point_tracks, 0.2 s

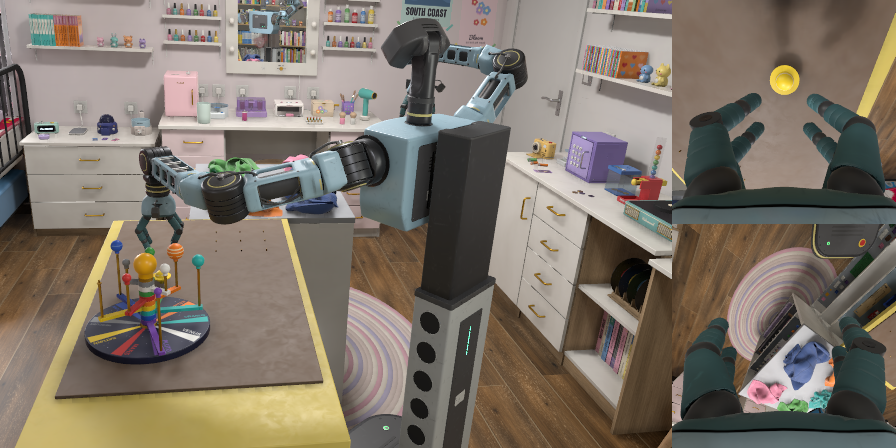R 268 -348 2051, -5 93 36, -67 23 -71, 112, tips 19 -66 131, 19 66 131, -19 66 131, -19 -66 131. L -457 48 1618, -6 93 37, -99 1 -16, 46, tips 18 31 131, 19 -31 131, -19 -31 131, -19 31 131. Base. Camera 766, 5 -93 -36
0: (419.7, 81.0, 2.008)
1: (427.2, 115.5, 2.098)
2: (404.2, 120.1, 2.005)
3: (0.019, -0.066, 0.131)
4: (0.019, 0.066, 0.131)
5: (-0.019, 0.066, 0.131)
6: (-0.019, -0.066, 0.131)
10: (157.4, 197.9, 1.574)
11: (146.5, 241.5, 1.613)
12: (172.8, 241.2, 1.623)
13: (0.018, 0.031, 0.131)
14: (0.019, -0.031, 0.131)
15: (-0.019, -0.031, 0.131)
16: (-0.019, 0.031, 0.131)
base: (0.000, 0.000, 0.000)

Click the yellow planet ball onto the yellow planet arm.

0: (419.7, 81.0, 2.008)
1: (427.2, 115.5, 2.098)
2: (404.2, 120.2, 2.005)
10: (157.5, 201.5, 1.574)
11: (148.2, 245.1, 1.612)
12: (171.2, 244.9, 1.622)
13: (0.018, 0.027, 0.131)
14: (0.019, -0.026, 0.131)
15: (-0.019, -0.025, 0.131)
16: (-0.019, 0.026, 0.131)
